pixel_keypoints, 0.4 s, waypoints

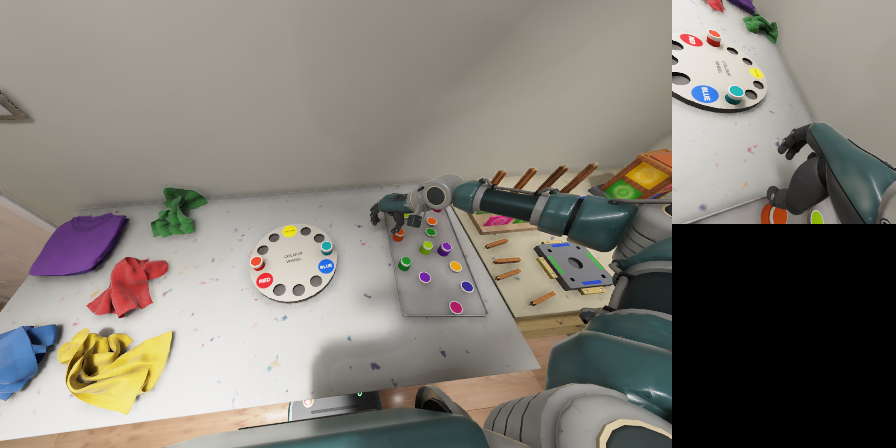R 154 4 703, -2 62 78, -80 -48 36, 47, tips 15 16 124, 24 78 126, 6 77 125, -10 40 66, -21 39 60. Base. Camera 654, 0 -61 -79

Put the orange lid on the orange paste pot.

R598444563596491556575477557t500500500i500501500r500500500l499500500 B500500500
